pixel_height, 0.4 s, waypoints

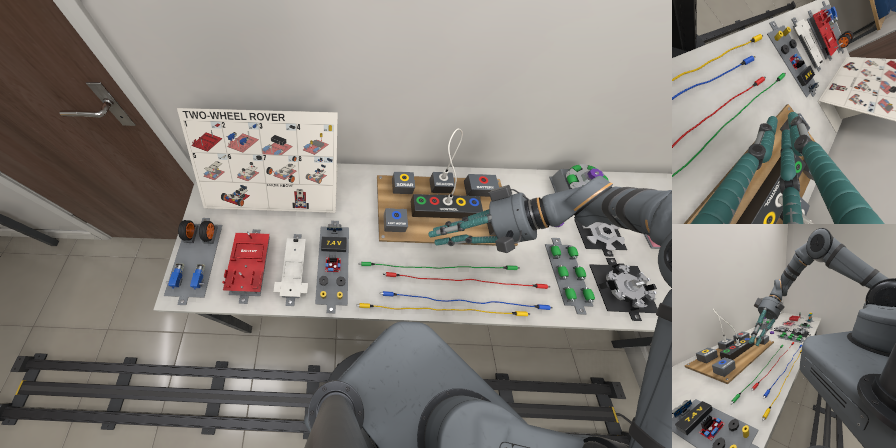R 257 643 299, -70 71 10, -71 -69 -12, 21. Base. Camera 781, 0 89 46, 100 0 0

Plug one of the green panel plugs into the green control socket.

R381255057482504511500 B500500500
